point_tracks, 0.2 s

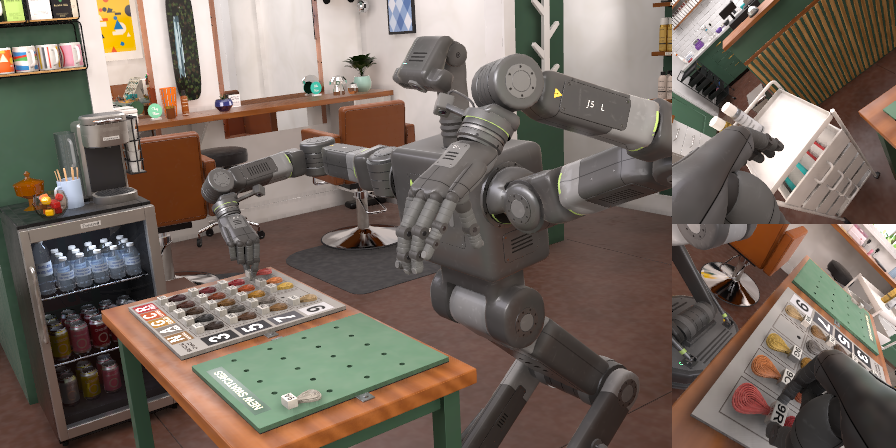R -206 111 1773, 8 96 25, 53 17 -83, 10, tips 15 29 124, 15 62 126, 6 45 63, -10 42 56, -22 42 51. L 133 33 930, 8 96 26, 84 -20 50, 96, tips 15 12 123, 21 -106 124, 4 -106 125, -13 -107 122, -28 -104 102. Base. Camera 1430, -8 -96 -26
0: (243.8, 220.9, 1.742)
1: (246.9, 267.6, 1.785)
2: (252.2, 270.3, 1.760)
3: (0.015, 0.029, 0.124)
4: (0.015, 0.062, 0.126)
5: (0.006, 0.045, 0.063)
6: (-0.010, 0.042, 0.056)
7: (-0.022, 0.042, 0.051)
10: (435.9, 155.4, 0.900)
11: (474.6, 239.1, 0.959)
12: (403.7, 259.4, 0.902)
13: (0.015, 0.012, 0.123)
14: (0.021, -0.106, 0.124)
15: (0.004, -0.106, 0.125)
16: (-0.013, -0.107, 0.122)
17: (-0.028, -0.104, 0.102)
base: (0.000, 0.000, 0.000)

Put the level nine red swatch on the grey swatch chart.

0: (244.2, 223.2, 1.743)
1: (248.1, 270.2, 1.782)
2: (251.7, 272.1, 1.766)
3: (0.017, 0.046, 0.120)
4: (0.018, 0.044, 0.120)
6: (-0.010, 0.042, 0.057)
10: (435.8, 155.5, 0.899)
11: (474.5, 239.1, 0.959)
12: (403.7, 259.5, 0.901)
